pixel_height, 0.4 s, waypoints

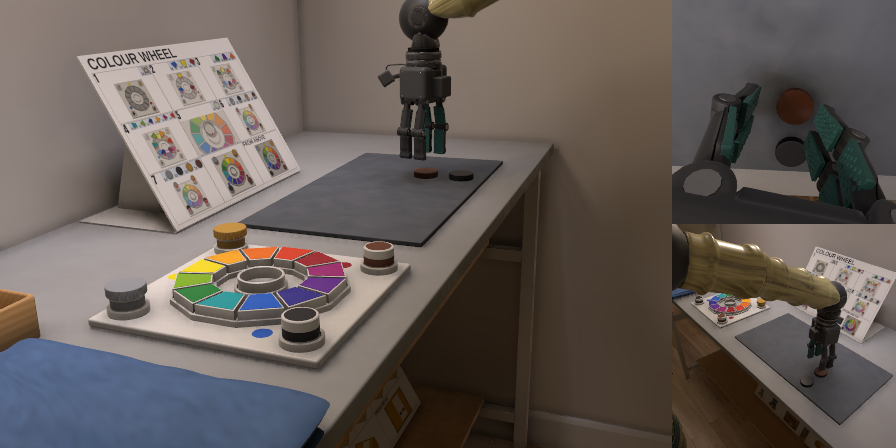R 152 277 1343, 0 100 -2, 62 2 79, 56. Camera 343, -1 30 95, 100 3 0

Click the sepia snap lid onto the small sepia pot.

R425156045501500500500
